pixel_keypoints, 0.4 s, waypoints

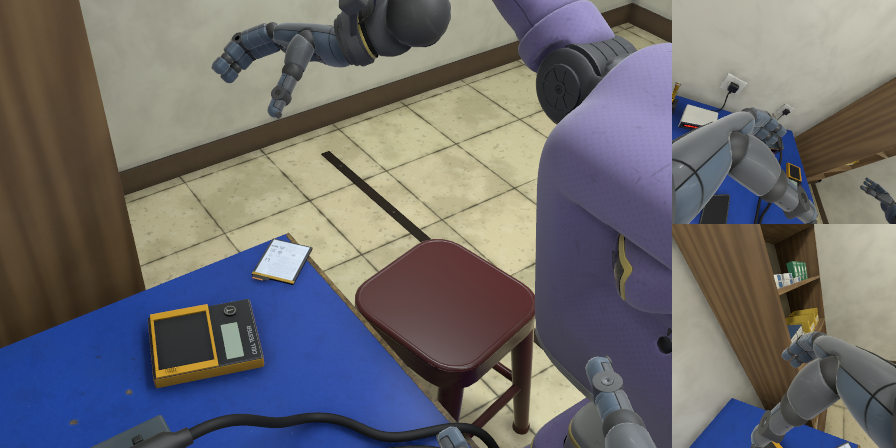R -96 -156 856, -67 75 -1, -61 -54 58, 83, tips 17 -11 104, 26 92 107, 7 92 107. L 120 117 463, -33 -49 81, 88 -47 8, 83, tips 17 11 104, 26 -92 107, 7 -92 107. Camera 779, 0 -76 -65

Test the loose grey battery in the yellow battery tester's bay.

R442303579445457589374422558 L827925501764723501622845501
